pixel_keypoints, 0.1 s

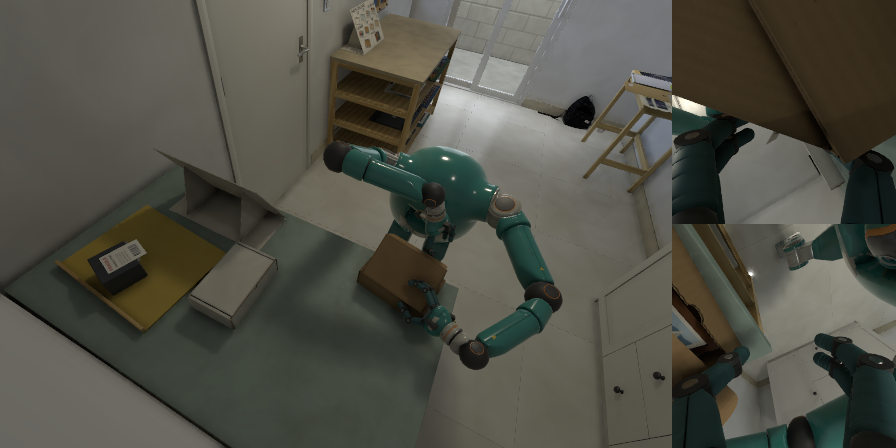R 351 72 1062, 32 66 68, 69 -66 31, 71, tips 0 -47 145, 12 41 147, -12 41 147. L 219 216 961, -57 -51 64, -39 86 33, 67, tips 0 43 146, 12 -42 147, -12 -41 146. Base. Camera 1794, 7 -65 -75

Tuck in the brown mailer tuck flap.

R597503500592553500609523502t500497500i500499500m500500500 L601645502565617500576589505t500495500i500501499m500500500 B500500500
